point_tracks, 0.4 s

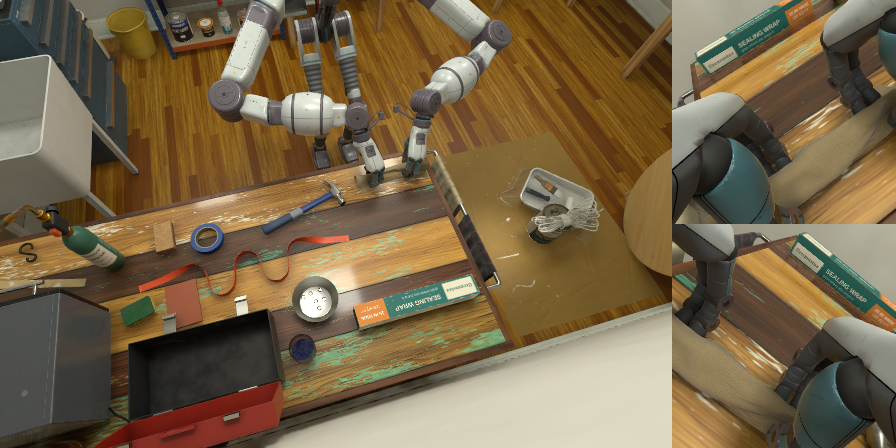R 137 -182 1393, 0 46 89, 39 82 -42, 23, tips 21 35 153, 30 80 155, 6 77 154. L 274 -226 1414, -14 47 87, -7 -88 46, 37, tips 21 -28 153, 30 -86 155, 6 -85 154. Base. Camera 1192, 0 -44 -90
0: (373.6, 156.3, 1.286)
1: (368.2, 171.6, 1.402)
2: (373.0, 180.1, 1.383)
3: (0.021, 0.035, 0.153)
4: (0.030, 0.080, 0.155)
5: (0.006, 0.077, 0.154)
10: (415.2, 145.3, 1.310)
11: (403.9, 159.5, 1.427)
12: (406.2, 171.3, 1.401)
13: (0.021, -0.028, 0.153)
14: (0.030, -0.086, 0.155)
15: (0.006, -0.085, 0.154)
base: (0.000, 0.000, 0.000)

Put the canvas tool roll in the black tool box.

0: (373.7, 155.5, 1.282)
1: (368.6, 171.5, 1.397)
2: (372.8, 178.8, 1.381)
3: (0.021, 0.038, 0.153)
4: (0.030, 0.075, 0.154)
10: (415.6, 144.3, 1.304)
11: (404.5, 160.1, 1.419)
12: (406.2, 168.8, 1.399)
13: (0.022, -0.037, 0.152)
14: (0.030, -0.078, 0.153)
15: (0.006, -0.084, 0.154)
